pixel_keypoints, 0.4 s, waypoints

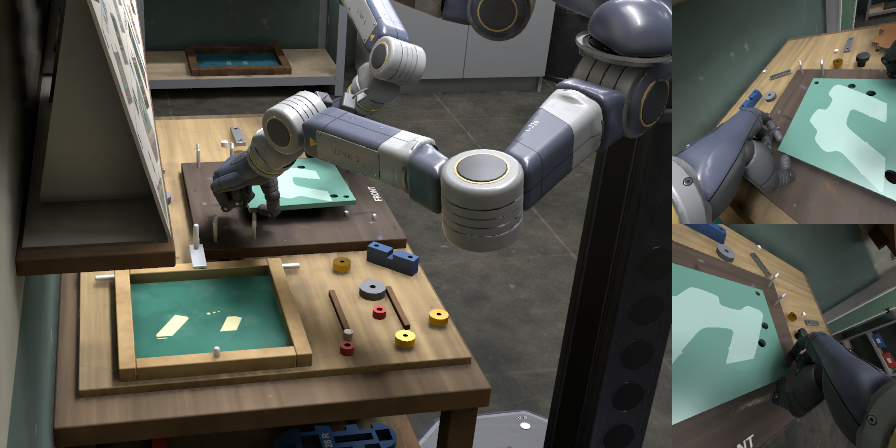R -14 -98 1685, -2 85 53, -85 -29 43, 8, tips 17 31 106, 18 63 108, 6 45 63, -10 43 56, -22 42 51. L -123 -17 1507, 9 75 65, 86 28 -44, 12, tips 15 -29 106, 17 -66 108, 6 -45 63, -10 -43 56, -22 -42 51. Base. Camera 727, 5 -89 -46

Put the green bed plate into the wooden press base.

R493320499498420500487415498t502505498i501492496m500500500r500500500l501500500 L407390504425488506415482503t503494498i501507497m500500500r500500500l501501501 B500500500
